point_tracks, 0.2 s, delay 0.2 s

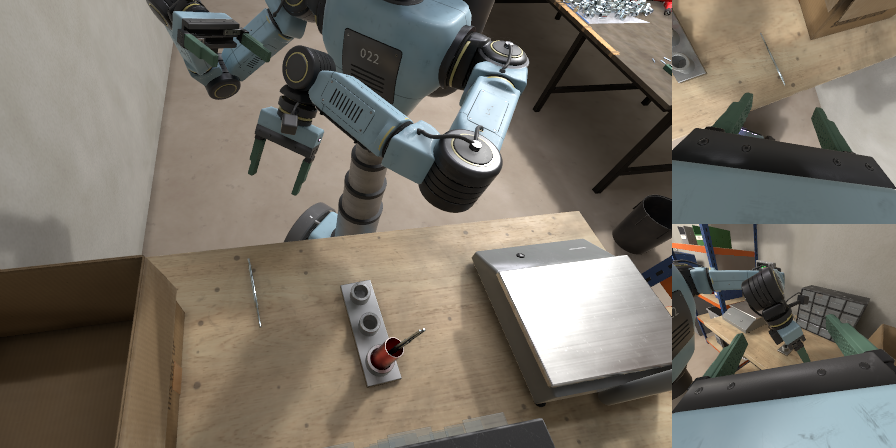R -173 -302 654, 72 63 -29, -61 38 -70, 110. L -119 -89 706, -36 82 45, -90 -42 6, 83. Camera 759, 7 -57 -82
0: (198.2, 24.0, 0.689)
1: (265.7, 53.4, 0.699)
2: (208.0, 57.2, 0.608)
10: (292.8, 119.0, 0.652)
11: (250.5, 166.4, 0.709)
12: (297.8, 188.5, 0.704)

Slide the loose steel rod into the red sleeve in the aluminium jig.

0: (198.3, 24.2, 0.689)
1: (265.8, 53.5, 0.699)
2: (208.2, 57.4, 0.609)
10: (266.6, 158.8, 0.715)
11: (236.9, 212.0, 0.752)
12: (284.0, 220.3, 0.752)
